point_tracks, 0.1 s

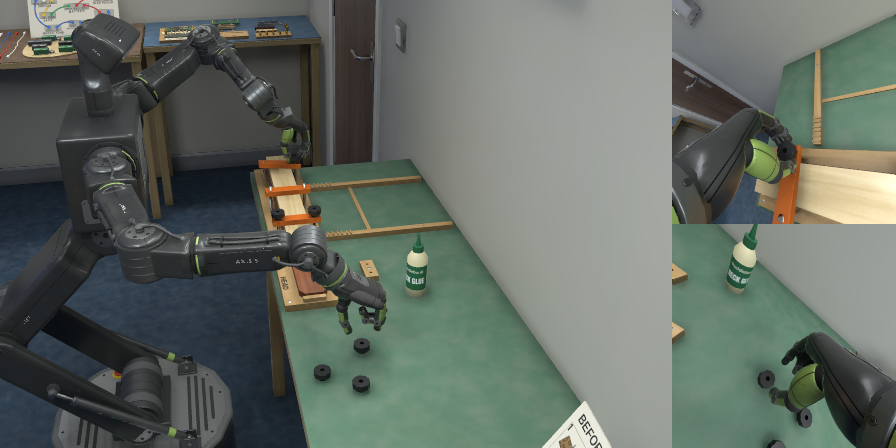R 52 197 1402, 0 88 48, 98 -10 17, 26, tips 15 19 124, 15 75 126, 7 44 74, -10 40 66, -22 39 60. L -113 -189 2019, 0 87 49, -75 32 -58, 24, tips 15 -27 124, 24 -66 125, 6 -66 125, -10 -43 56, -22 -42 51. Base. Camera 916, 0 -87 -48
0: (363.0, 272.6, 1.345)
1: (350.5, 326.8, 1.398)
2: (373.7, 323.9, 1.406)
3: (0.015, 0.019, 0.124)
4: (0.015, 0.075, 0.126)
5: (0.007, 0.044, 0.074)
6: (-0.010, 0.040, 0.066)
7: (-0.022, 0.039, 0.060)
10: (292.9, 114.0, 1.961)
11: (287.9, 157.1, 2.006)
12: (300.3, 152.8, 2.032)
13: (0.015, -0.027, 0.124)
14: (0.024, -0.066, 0.125)
15: (0.006, -0.066, 0.125)
16: (-0.010, -0.043, 0.056)
17: (-0.022, -0.042, 0.051)
base: (0.000, 0.000, 0.000)

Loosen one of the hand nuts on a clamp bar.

0: (362.9, 272.3, 1.345)
1: (350.4, 326.5, 1.398)
2: (373.6, 323.6, 1.406)
5: (0.007, 0.044, 0.073)
7: (-0.021, 0.039, 0.059)
10: (293.1, 113.9, 1.961)
11: (292.3, 156.9, 2.007)
12: (296.2, 152.8, 2.032)
13: (0.017, -0.040, 0.121)
14: (0.023, -0.059, 0.124)
15: (0.006, -0.061, 0.123)
16: (-0.010, -0.042, 0.056)
17: (-0.021, -0.042, 0.051)
